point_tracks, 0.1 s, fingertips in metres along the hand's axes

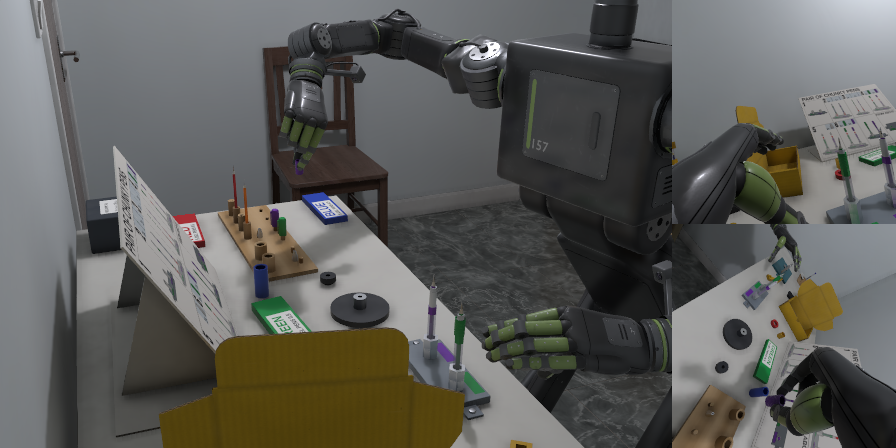R -65 -114 1234, -30 91 28, 28 36 -89, 2, tips 15 34 125, 16 58 126, 6 44 66, -10 41 60, -21 40 55. L 224 158 830, -72 44 54, 70 48 53, 96, tips 15 12 123, 21 -106 124, 4 -106 125, -13 -107 122, -28 -104 102. Base. Camera 600, -1 -92 -40
0: (318.7, 95.4, 1.200)
1: (297.5, 157.8, 1.244)
2: (300.3, 161.2, 1.224)
3 thumb: (0.015, 0.034, 0.125)
4 index: (0.016, 0.058, 0.126)
5 middle: (0.006, 0.044, 0.066)
6 ring: (-0.010, 0.041, 0.060)
7 little: (-0.021, 0.040, 0.055)
10: (612.3, 316.9, 0.765)
11: (545.3, 370.4, 0.861)
12: (492.2, 334.5, 0.799)
13 thumb: (0.015, 0.012, 0.123)
14 index: (0.021, -0.106, 0.124)
15 middle: (0.004, -0.106, 0.125)
16 ring: (-0.013, -0.107, 0.122)
17 little: (-0.028, -0.104, 0.102)
base: (0.000, 0.000, 0.000)

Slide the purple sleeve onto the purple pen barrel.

0: (335.1, 100.9, 1.161)
1: (312.7, 165.9, 1.200)
2: (316.3, 169.0, 1.183)
3 thumb: (0.016, 0.040, 0.123)
4 index: (0.017, 0.052, 0.125)
5 middle: (0.006, 0.044, 0.067)
7 little: (-0.020, 0.040, 0.056)
10: (612.5, 317.1, 0.765)
11: (545.4, 370.5, 0.861)
12: (492.4, 334.6, 0.799)
